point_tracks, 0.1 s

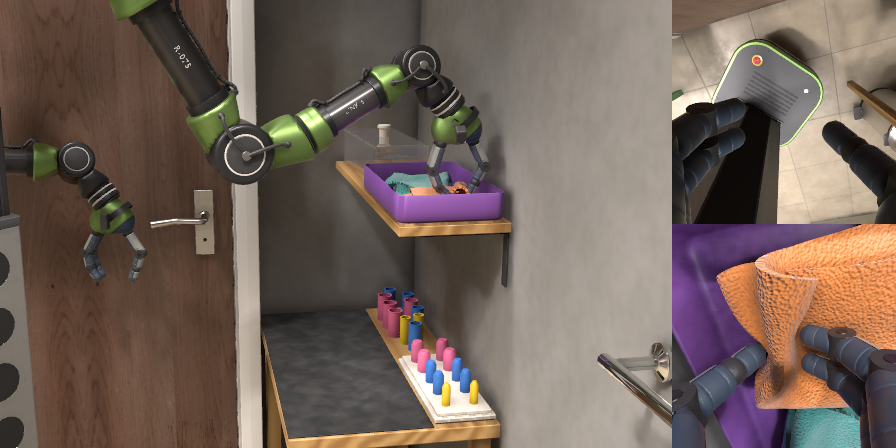R 221 -62 1579, 5 97 25, -100 7 -5, 25, tips 0 -22 145, 12 20 146, -12 20 147. L -447 100 1765, 0 97 25, 98 5 -18, 56, tips 0 37 145, 12 -36 147, -12 -36 146. Base. Camera 1480, 0 -97 -24
0: (455.3, 123.1, 1.549)
1: (468.8, 188.1, 1.580)
2: (444.4, 189.7, 1.578)
3: (0.000, -0.022, 0.145)
4: (0.012, 0.020, 0.146)
5: (-0.012, 0.020, 0.147)
10: (111.3, 214.8, 1.735)
11: (132.4, 273.3, 1.758)
12: (97.5, 271.2, 1.772)
13: (0.000, 0.037, 0.145)
14: (0.012, -0.036, 0.147)
15: (-0.012, -0.036, 0.146)
base: (0.000, 0.000, 0.000)

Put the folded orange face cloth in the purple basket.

0: (454.1, 123.2, 1.550)
1: (470.3, 187.9, 1.581)
2: (441.3, 190.0, 1.578)
3: (0.000, -0.026, 0.145)
4: (0.012, 0.025, 0.146)
5: (-0.012, 0.028, 0.147)
10: (111.3, 214.8, 1.736)
11: (132.4, 273.3, 1.758)
12: (97.5, 271.2, 1.772)
